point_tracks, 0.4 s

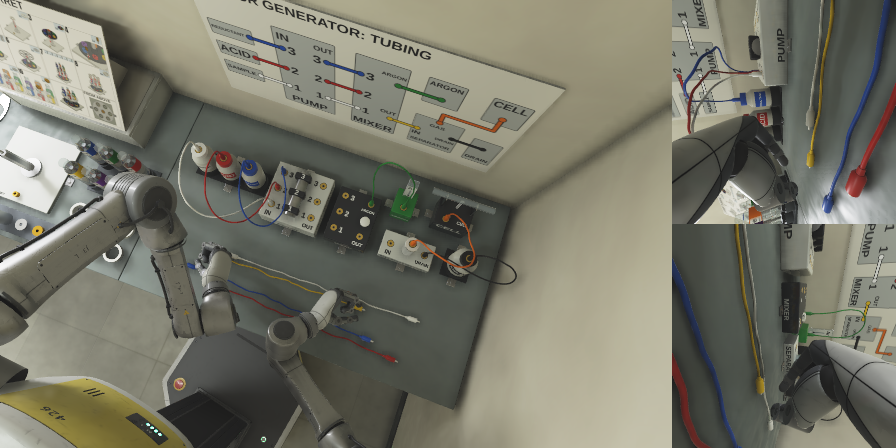R 52 235 1158, 79 32 53, 24 -95 22, 9, tips 16 33 134, 17 69 136, 7 47 80, -11 43 71. L -367 87 1186, -73 -23 65, -46 87 -20, 14, tips 15 -30 134, 17 -72 135, 7 -47 80, -11 -44 71. Base. Camera 1231, 0 -23 -97
0: (318.3, 299.8, 1.095)
1: (353.0, 315.3, 1.155)
2: (355.5, 304.7, 1.161)
3: (0.016, 0.033, 0.134)
4: (0.017, 0.069, 0.136)
5: (0.007, 0.047, 0.080)
6: (-0.011, 0.043, 0.071)
10: (226.5, 267.4, 1.108)
11: (198.8, 259.9, 1.182)
12: (205.1, 249.1, 1.189)
13: (0.015, -0.030, 0.134)
14: (0.017, -0.072, 0.135)
15: (0.007, -0.047, 0.080)
16: (-0.011, -0.044, 0.071)
base: (0.000, 0.000, 0.000)

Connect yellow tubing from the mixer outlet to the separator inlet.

0: (318.0, 300.8, 1.102)
1: (353.0, 316.1, 1.160)
2: (355.4, 305.5, 1.167)
4: (0.017, 0.069, 0.135)
10: (226.9, 267.9, 1.121)
11: (199.4, 260.5, 1.195)
12: (205.6, 249.8, 1.202)
13: (0.015, -0.029, 0.134)
14: (0.016, -0.072, 0.135)
16: (-0.011, -0.043, 0.070)
